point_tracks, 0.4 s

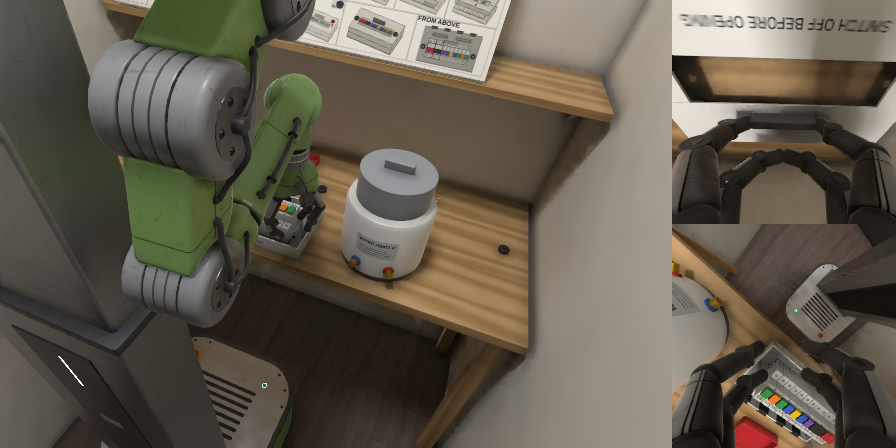R -88 -1 762, -8 72 68, -91 23 -35, 39, tips 19 -28 147, 18 27 147, -18 27 147, -18 -27 146. L -415 -287 1147, 5 45 89, -93 -30 20, 63, tips 18 38 146, 18 -41 146, -18 -5 137, -18 5 137. Base. Camera 1442, 8 -73 -68
0: (290.4, 172.6, 0.680)
1: (304.1, 218.9, 0.773)
2: (275.6, 225.8, 0.752)
3: (0.019, -0.028, 0.147)
4: (0.018, 0.027, 0.147)
5: (-0.018, 0.027, 0.147)
6: (-0.018, -0.027, 0.146)
10: (177.6, 95.8, 1.039)
11: (182.5, 122.3, 1.155)
12: (206.7, 129.2, 1.138)
13: (0.018, 0.038, 0.146)
14: (0.018, -0.041, 0.146)
15: (-0.018, -0.005, 0.137)
16: (-0.018, 0.005, 0.137)
base: (0.000, 0.000, 0.000)

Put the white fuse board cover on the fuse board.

0: (290.4, 169.7, 0.676)
1: (304.3, 216.6, 0.769)
2: (275.6, 223.4, 0.748)
5: (-0.018, 0.028, 0.147)
10: (177.3, 94.6, 1.037)
11: (184.4, 121.9, 1.151)
12: (204.2, 127.6, 1.137)
13: (0.018, -0.004, 0.131)
14: (0.018, 0.017, 0.121)
15: (-0.018, 0.014, 0.127)
16: (-0.018, -0.014, 0.128)
